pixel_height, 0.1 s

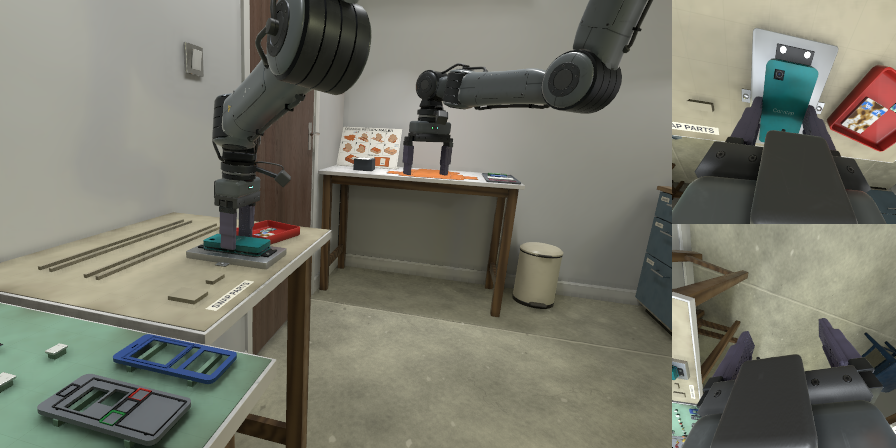R 238 103 1045, 0 100 0, 97 0 25, 94. L -190 229 779, -5 100 2, 27 0 96, 58. Base. Camera 268, 1 24 97, 100 -4 0

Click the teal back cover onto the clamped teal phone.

L236238036500500500490 B500500500
